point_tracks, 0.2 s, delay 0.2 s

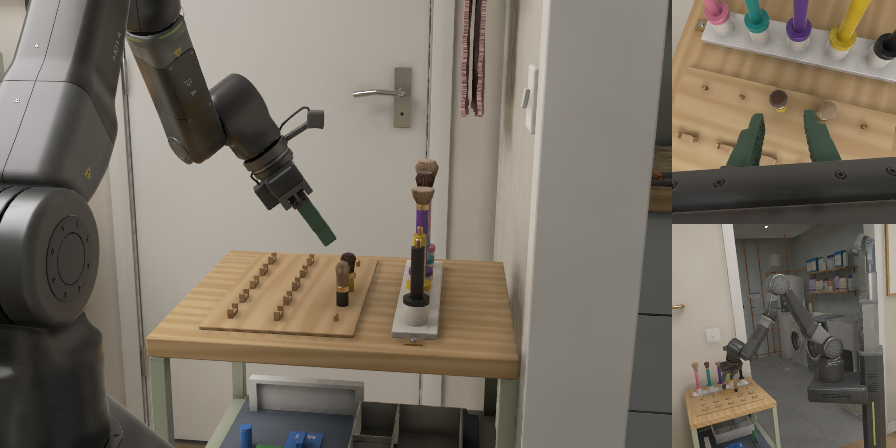R -18 11 1194, 56 77 31, 18 25 -95, 38. Base. Camera 416, 0 -97 -25
0: (274.7, 166.0, 1.157)
1: (319.5, 225.7, 1.222)
2: (325.9, 235.9, 1.167)
base: (0.000, 0.000, 0.000)

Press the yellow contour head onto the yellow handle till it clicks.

0: (260.8, 179.8, 1.167)
1: (303.8, 240.3, 1.230)
2: (308.8, 251.1, 1.175)
